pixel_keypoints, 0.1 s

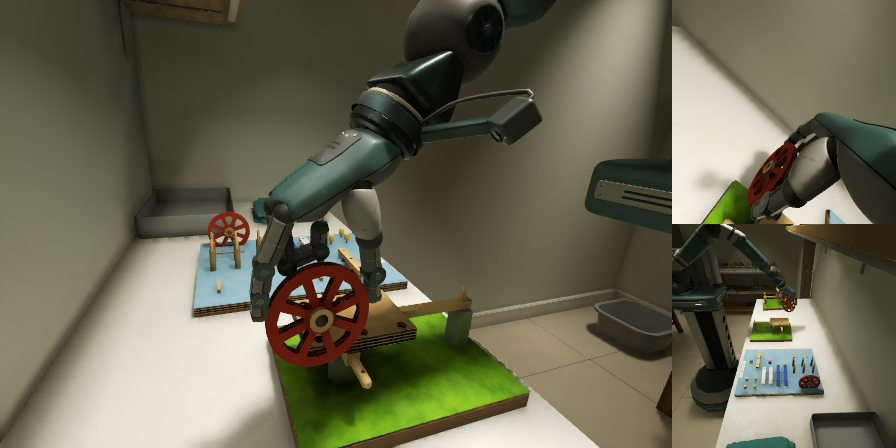R -15 60 278, -4 96 29, -94 7 -35, 58, tips 15 -3 125, 15 94 126, 7 45 63. Base. Camera 326, 5 -95 -30

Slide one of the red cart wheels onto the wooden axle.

R498410521527614509458632529t500507501i500493501m500500500 B500500500
